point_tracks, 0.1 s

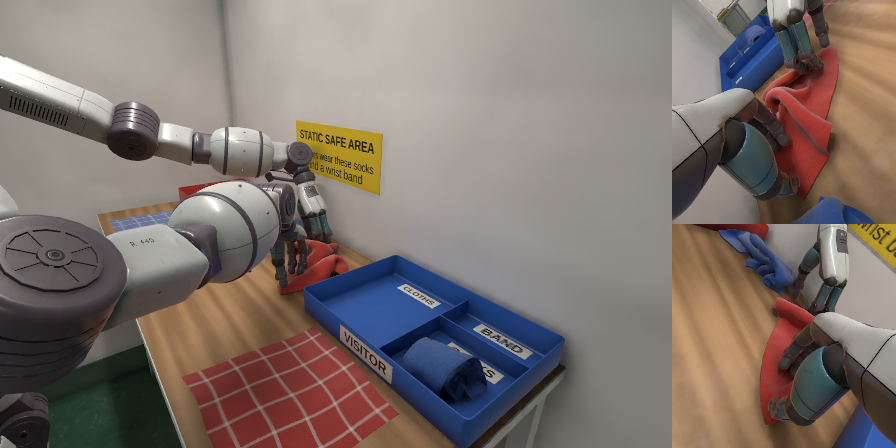R -117 125 912, -1 93 36, 31 -34 89, 45, tips 21 25 153, 30 91 154, 6 90 154. L -66 43 1115, 7 91 41, -49 -33 81, 44, tips 21 -26 153, 30 -90 155, 6 -90 155. Base. Camera 477, 1 -93 -36
0: (286.5, 228.2, 0.869)
1: (282.6, 279.0, 0.883)
2: (293.5, 267.1, 0.941)
3: (0.021, 0.025, 0.153)
4: (0.030, 0.091, 0.154)
5: (0.006, 0.090, 0.154)
10: (309.5, 200.5, 1.065)
11: (309.0, 233.5, 1.141)
12: (318.2, 241.0, 1.089)
13: (0.021, -0.026, 0.153)
14: (0.030, -0.090, 0.155)
15: (0.006, -0.090, 0.155)
base: (0.000, 0.000, 0.000)

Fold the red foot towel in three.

0: (286.5, 228.9, 0.870)
1: (282.6, 279.6, 0.884)
2: (293.6, 267.7, 0.942)
3: (0.022, 0.026, 0.153)
4: (0.031, 0.091, 0.155)
10: (309.6, 201.7, 1.066)
11: (309.1, 234.5, 1.142)
12: (318.3, 242.2, 1.089)
13: (0.021, -0.025, 0.154)
